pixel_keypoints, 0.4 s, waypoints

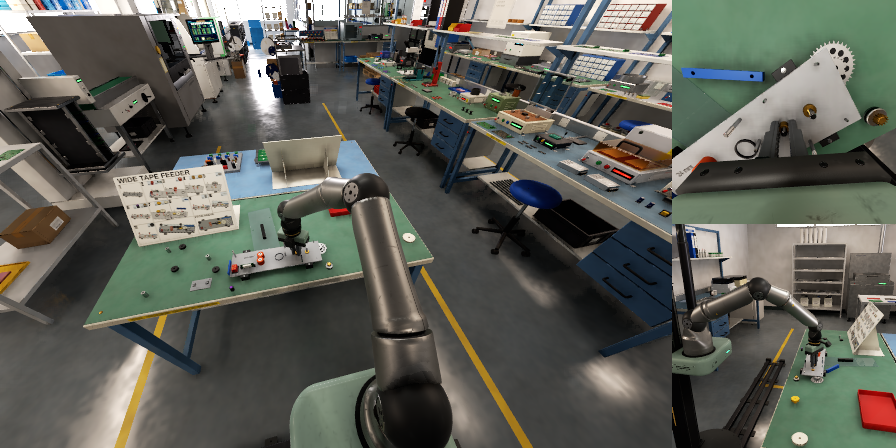R -163 115 926, 0 72 70, 96 21 -21, 13. Base. Camera 1565, 0 -72 -70

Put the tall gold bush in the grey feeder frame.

R456510500454538502465542498 B500501500
